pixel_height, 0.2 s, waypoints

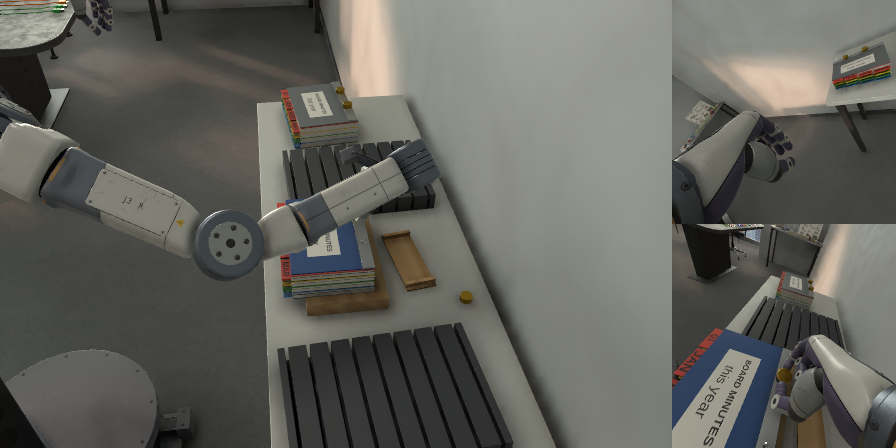R 43 712 862, -34 94 0, -3 -1 100, 10, tips 18 29 107, 18 63 108, 6 45 63, -10 43 56, -22 42 51. L -545 535 1319, 12 99 13, -67 17 -73, 10, tips 15 -35 124, 21 -59 126, 4 -60 125, -12 -60 121, -28 -62 109. Base. Camera 818, 0 65 76, 100 0 0

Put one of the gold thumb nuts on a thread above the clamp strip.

R356212102500500500490t500510495i502487493m500500501r500499500l501500501 L100026283500500500501t500500500i500500500m500500500r500500500l500500500 B500500500
